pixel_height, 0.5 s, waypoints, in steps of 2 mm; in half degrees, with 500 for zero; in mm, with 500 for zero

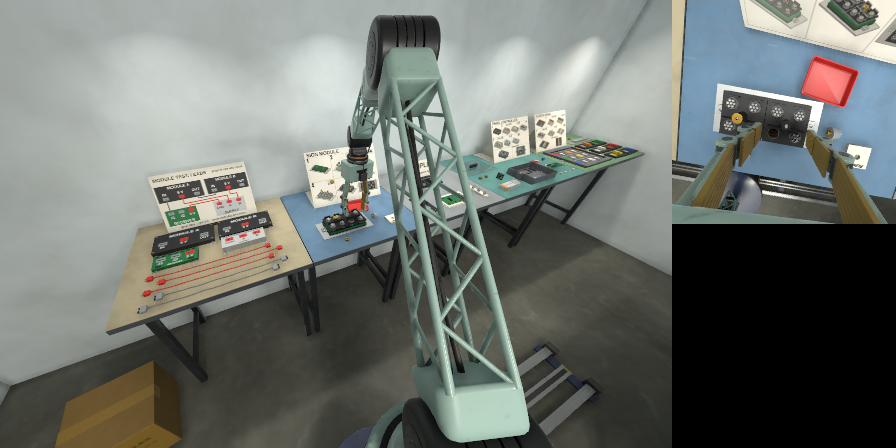R 90 642 940, 0 100 -2, 89 1 45, 88. Camera 1594, 0 62 79, 100 0 0

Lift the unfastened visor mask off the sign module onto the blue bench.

R353212460503505500500
